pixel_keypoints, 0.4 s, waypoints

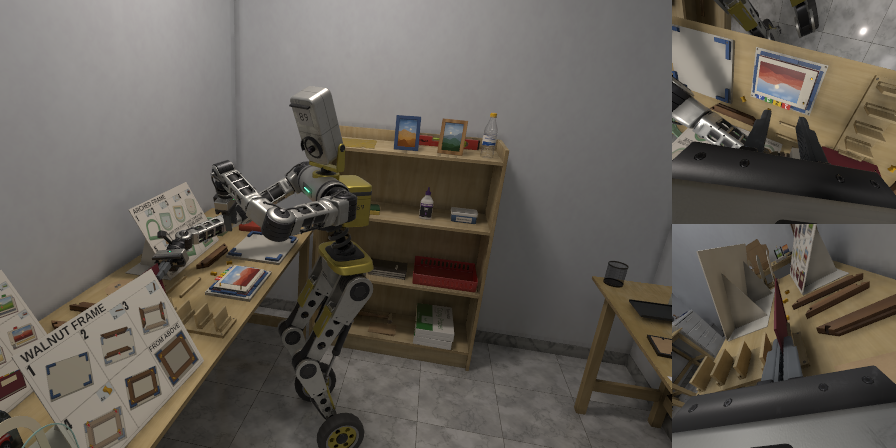R -601 176 1587, -16 55 -82, -97 8 24, 2. L -363 0 1630, -1 82 58, -21 56 -80, 36. Base. Camera 846, 6 -94 -34

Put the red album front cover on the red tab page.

R339533506326565507322565505 B500500500
